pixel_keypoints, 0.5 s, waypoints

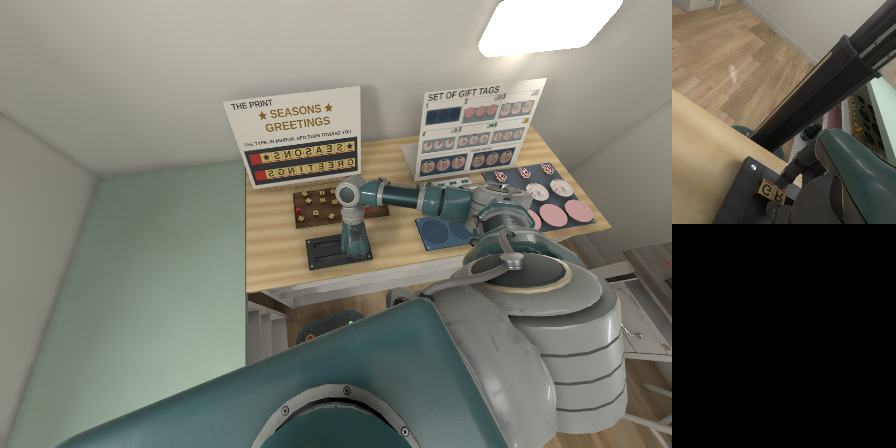R 70 89 721, 0 44 90, 12 89 -44, 5, tips 15 31 124, 16 58 126, 6 45 62, -10 43 56, -22 42 51. Base. Head -20 64. Camera 1521, 0 -44 -90

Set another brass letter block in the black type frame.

R516504470513520478514536472t500493500i500508499m500500502r500499501l500499501 B500500500
